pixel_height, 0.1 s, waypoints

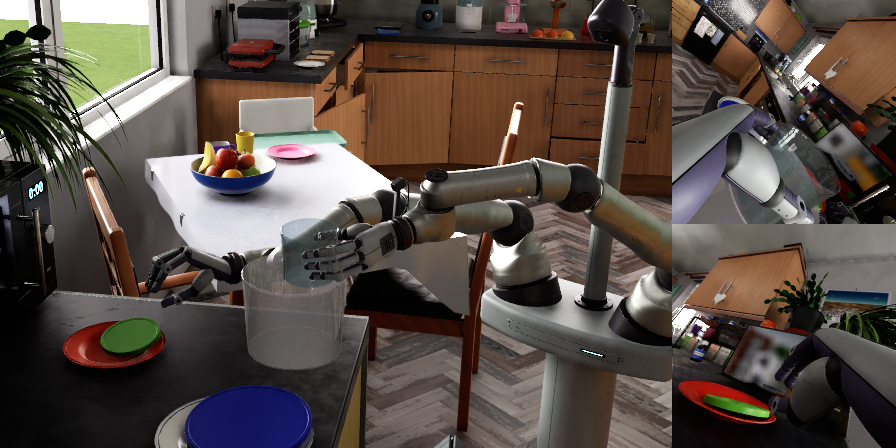R -331 768 1668, -69 48 -53, -50 -86 -12, 22, tips 17 32 137, 24 71 138, 6 71 138, -14 72 134. L -27 645 1610, -97 20 13, 13 -2 99, 97, tips 16 7 137, 28 -108 138, 6 -106 138, -16 -103 134. Camera 846, 1 35 94, 100 -1 0

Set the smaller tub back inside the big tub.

R161287086493503493503t500500500i500501500m500501500r500501500 L316247201499499500485t502460502i502527501m500515499r495505500
